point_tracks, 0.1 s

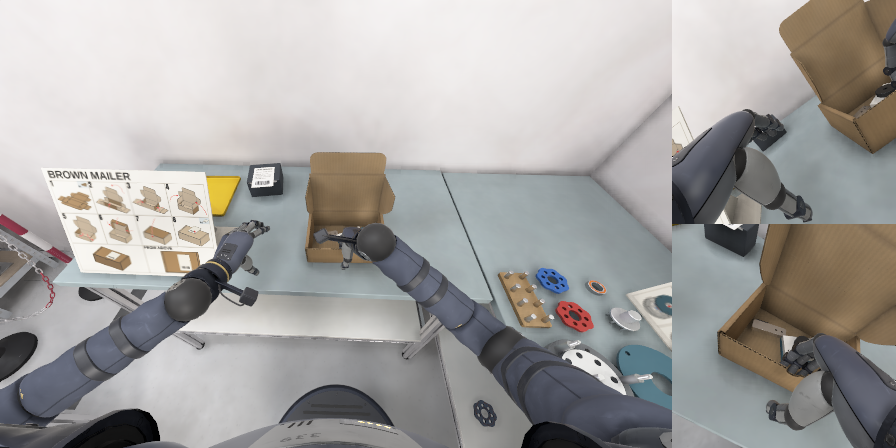R 21 91 650, -21 68 70, 1 -71 70, 43, tips 15 18 124, 21 76 126, 4 76 125, -12 77 122, -27 78 109. L -201 68 620, 17 17 97, -15 98 -15, 96, tips 15 12 123, 21 -105 124, 4 -106 125, -13 -107 121, -28 -104 102. Base. Head 1 49. Camera 1467, 0 -65 -76
0: (354.1, 226.8, 0.566)
1: (342.8, 265.3, 0.628)
2: (342.5, 246.9, 0.672)
3: (0.015, 0.018, 0.124)
4: (0.021, 0.076, 0.126)
5: (0.004, 0.076, 0.125)
6: (-0.012, 0.077, 0.122)
7: (-0.027, 0.078, 0.109)
10: (232.5, 245.0, 0.504)
11: (254.8, 270.6, 0.612)
12: (263.6, 227.2, 0.629)
13: (0.015, 0.012, 0.123)
14: (0.021, -0.105, 0.124)
15: (0.004, -0.106, 0.125)
16: (-0.013, -0.107, 0.121)
17: (-0.028, -0.104, 0.102)
base: (0.000, 0.000, 0.000)
head: (0.025, 0.857)

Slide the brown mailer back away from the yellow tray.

0: (354.8, 237.6, 0.544)
1: (343.2, 277.8, 0.601)
2: (342.8, 258.6, 0.647)
4: (0.021, 0.075, 0.125)
5: (0.004, 0.075, 0.125)
6: (-0.012, 0.076, 0.122)
10: (232.5, 245.1, 0.504)
11: (254.8, 270.6, 0.612)
12: (263.5, 227.3, 0.629)
14: (0.021, -0.106, 0.124)
16: (-0.013, -0.106, 0.122)
